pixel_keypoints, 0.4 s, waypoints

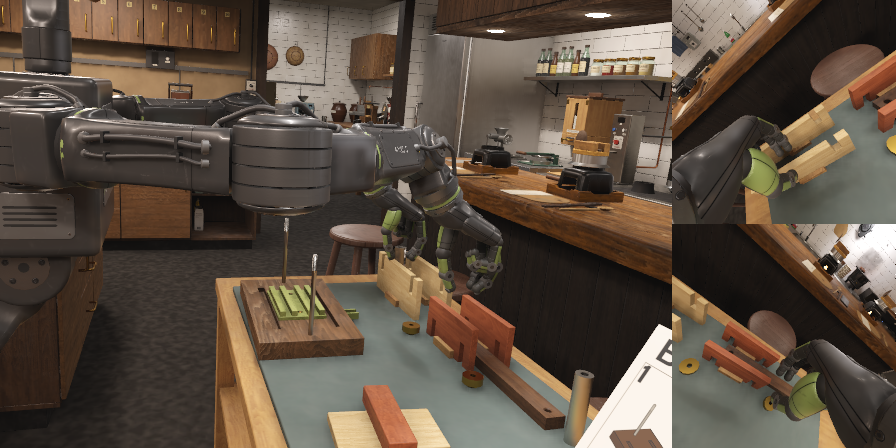R 192 90 868, -7 97 22, 96 0 29, 23, tips 15 28 124, 23 66 125, 6 67 125, -10 41 66, -22 39 59. L 133 60 1159, -7 97 22, -95 0 -30, 27, tips 15 -26 124, 24 -68 125, 6 -68 125, -10 -40 66, -22 -39 59. Base. Camera 422, 7 -97 -22

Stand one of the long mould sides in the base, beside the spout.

R653485485629603484657600487t500498501i500502500m500502500r500500499l500500500 L570456500552543499575542501t500500500i500500500m500500500r500500500l500500500 B500500500
